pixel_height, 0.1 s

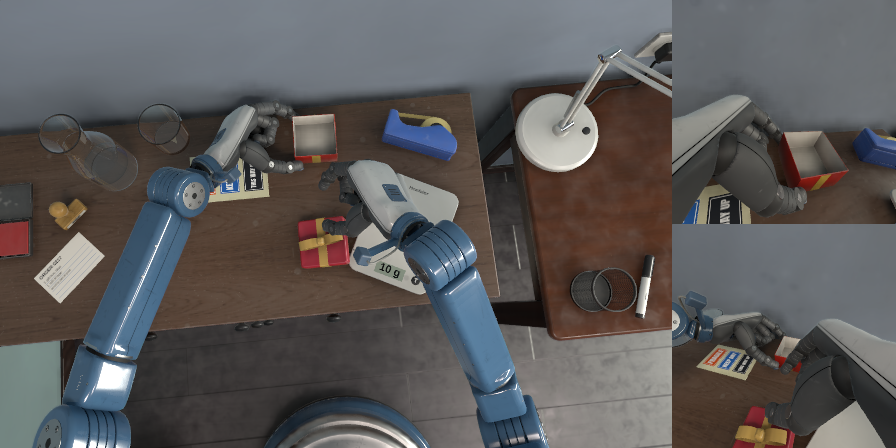R -14 957 195, -57 82 -3, -9 -2 100, 33, tips 21 29 177, 22 105 178, 9 62 105, -14 57 93, -30 55 84. L -88 1043 345, 75 66 6, 8 0 -100, 54, tips 21 -16 176, 22 -119 178, 9 -63 89, -15 -60 80, -31 -59 72. Camera 1069, 0 99 16, 100 0 0

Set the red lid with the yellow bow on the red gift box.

R332216106498499499514t500489500i499510500m500500500r500500500l500500500 L292140026500500500485t500489499i501511500m500500500r500500500l501500500
